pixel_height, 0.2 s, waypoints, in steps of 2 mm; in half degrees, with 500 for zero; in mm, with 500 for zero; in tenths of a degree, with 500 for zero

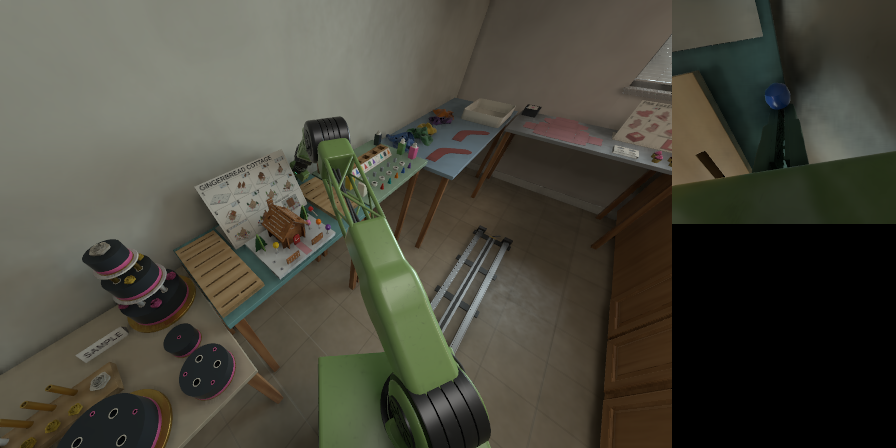R -243 776 1104, -35 89 28, -70 -45 55, 5. Base. Camera 1632, 0 71 70, 100 0 0

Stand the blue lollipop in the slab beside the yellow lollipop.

R295179439500500500495 B500500500
